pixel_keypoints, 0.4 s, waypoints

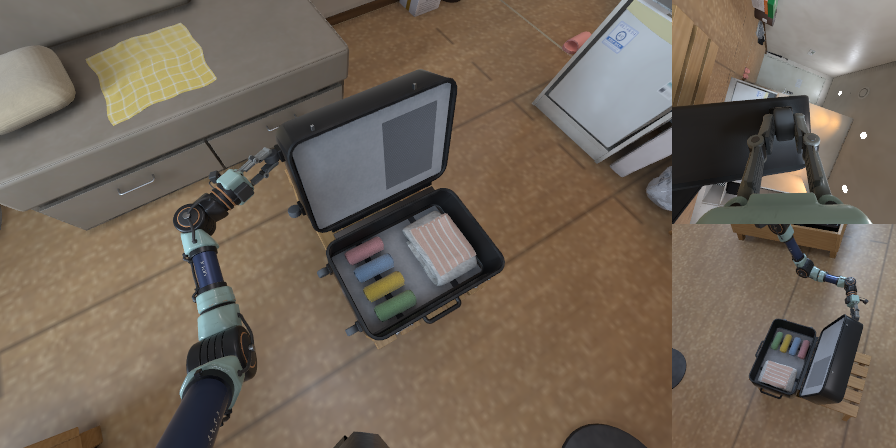R -173 -167 677, 65 -71 29, -28 -57 -77, 24. Base. Camera 1210, 0 -36 -93

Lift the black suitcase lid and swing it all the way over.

R403445573433404573429396605 B500500500
